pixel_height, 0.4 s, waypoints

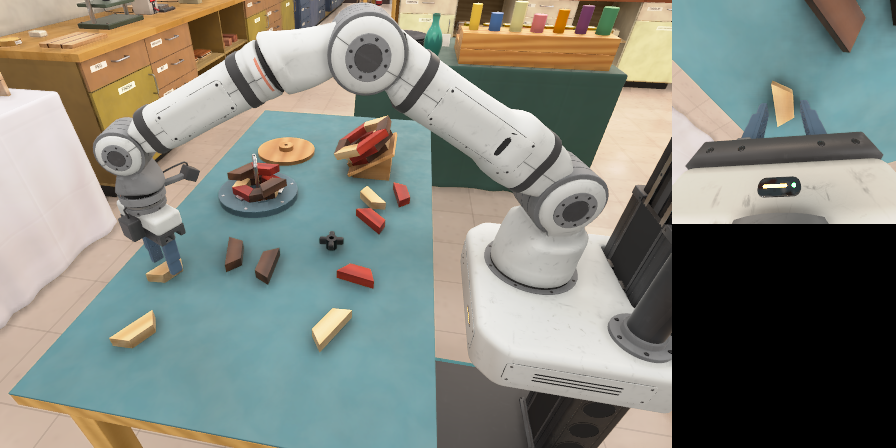R -308 481 542, 1 100 0, 81 0 -59, 46. Base. Camera 513, 0 59 81, 100 0 0

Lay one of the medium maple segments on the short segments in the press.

R166265019500500500500 B500500500
